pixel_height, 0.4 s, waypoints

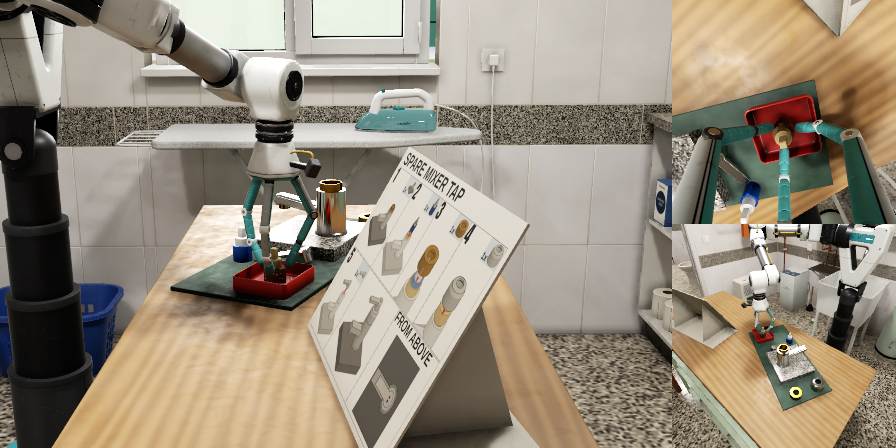R -103 433 1332, -3 100 2, -94 -2 -35, 38, tips 0 -25 199, 22 13 200, -22 13 199. Camera 484, 0 27 96, 100 0 0

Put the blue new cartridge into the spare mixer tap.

R272246075500500500503t500499500i501500500m499501500
